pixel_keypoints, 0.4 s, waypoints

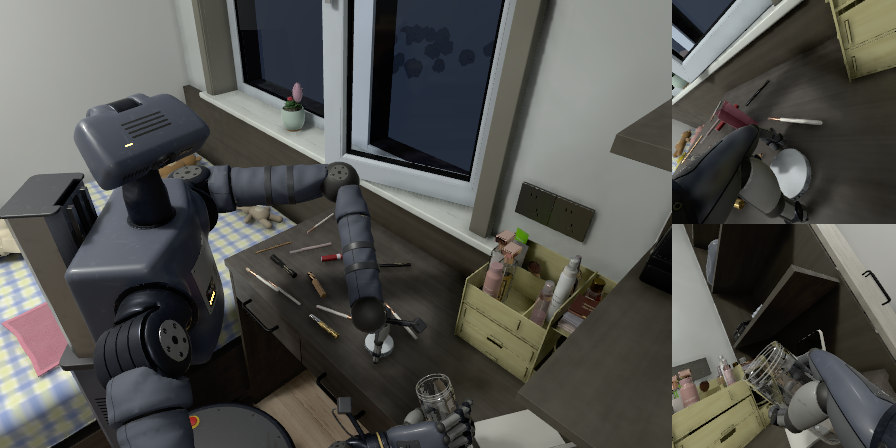R 211 332 825, 69 -29 67, 67 -11 -74, 35, tips 15 22 125, 21 81 127, 4 63 125, -12 74 121, -28 82 109. L 107 286 1097, 1 82 57, -24 56 -79, 89, tips 15 6 124, 24 -98 126, 6 -98 125, -10 -40 61, -22 -40 56. Base. Camera 880, 0 -82 -57

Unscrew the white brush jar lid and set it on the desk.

R576828500604764493622771507t499531493i500490501m500489496r500501500l501492501 L546611489540690492546642488t500498501i500501500m500501500r500500503l500500502
